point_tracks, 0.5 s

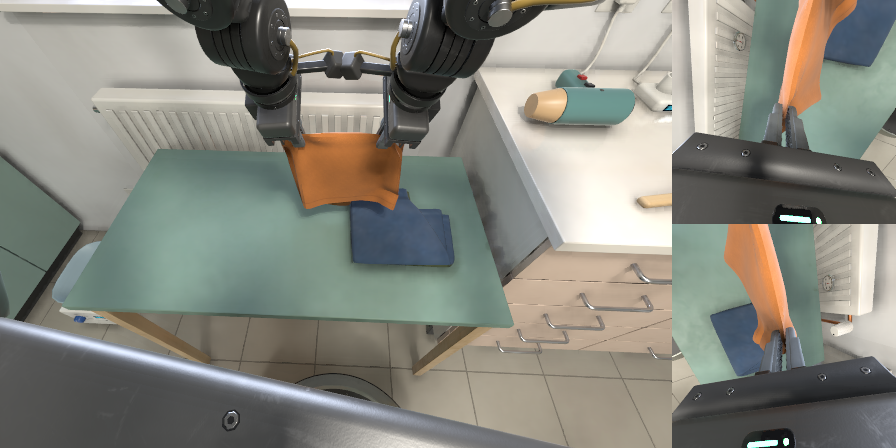R 81 -147 492, -14 21 97, 1 -98 21, 7. L -65 -150 494, 13 23 97, -1 97 -23, 7. Base. Camera 562, 0 -59 -81
0: (410.1, 91.3, 0.376)
1: (382.7, 144.5, 0.489)
2: (382.3, 130.0, 0.495)
10: (274.0, 88.4, 0.378)
11: (296.9, 143.0, 0.491)
12: (297.5, 128.8, 0.497)
base: (0.000, 0.000, 0.000)

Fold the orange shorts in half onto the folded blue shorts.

0: (443.1, 103.7, 0.377)
1: (408.1, 145.9, 0.494)
2: (407.8, 131.0, 0.496)
10: (306.6, 102.0, 0.379)
11: (322.5, 144.6, 0.496)
12: (322.7, 130.2, 0.498)
